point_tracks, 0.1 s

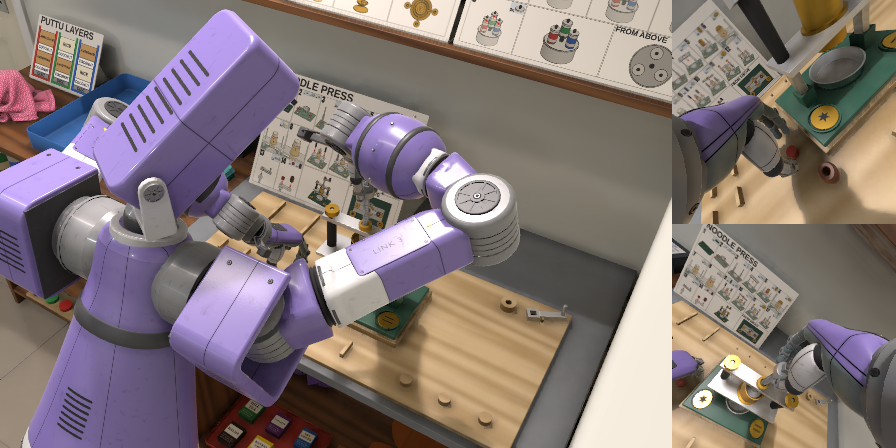R 55 -63 1292, -1 76 65, 48 -56 67, 20, tips 17 30 124, 24 64 125, 6 66 125, -10 40 59. L -104 97 1496, 0 76 65, -74 44 -51, 45, tips 15 -17 124, 24 -76 125, 6 -77 125, -10 -40 66. Base. Camera 1100, 1 -76 -65
0: (367.1, 134.5, 1.214)
1: (359.7, 194.7, 1.278)
2: (369.5, 183.3, 1.305)
3: (0.017, 0.030, 0.124)
4: (0.024, 0.064, 0.125)
5: (0.006, 0.066, 0.125)
6: (-0.010, 0.040, 0.059)
10: (284.3, 226.0, 1.418)
11: (275.1, 275.2, 1.480)
12: (298.3, 261.2, 1.513)
13: (0.015, -0.017, 0.124)
14: (0.024, -0.076, 0.125)
15: (0.006, -0.077, 0.125)
16: (-0.010, -0.040, 0.066)
base: (0.000, 0.000, 0.000)

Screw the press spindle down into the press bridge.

0: (368.3, 134.9, 1.213)
1: (360.0, 191.2, 1.286)
2: (371.3, 186.7, 1.297)
3: (0.016, 0.044, 0.120)
4: (0.022, 0.056, 0.123)
5: (0.006, 0.057, 0.122)
6: (-0.010, 0.041, 0.056)
10: (284.4, 225.9, 1.418)
11: (275.2, 275.2, 1.480)
12: (298.4, 261.1, 1.513)
13: (0.016, -0.016, 0.124)
14: (0.024, -0.075, 0.125)
